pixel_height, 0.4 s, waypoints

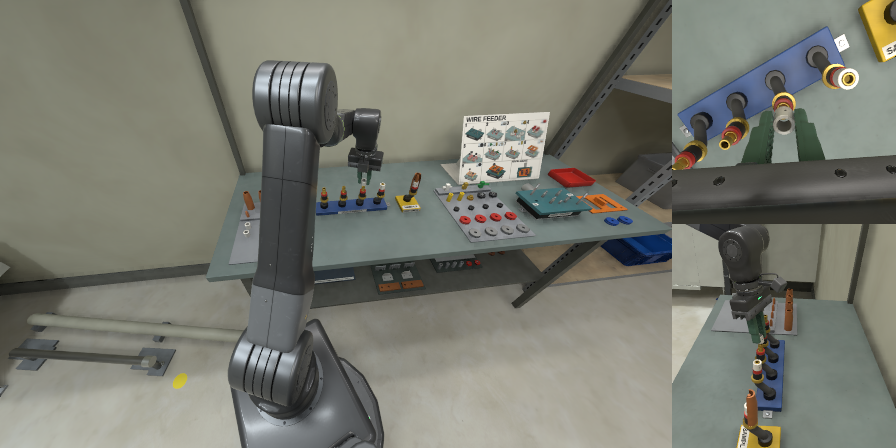R 104 468 701, 5 98 18, 96 0 -29, 20. Base. Camera 620, 0 70 71, 100 0 0

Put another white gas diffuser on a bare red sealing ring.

R363179152499498500480 B500500500
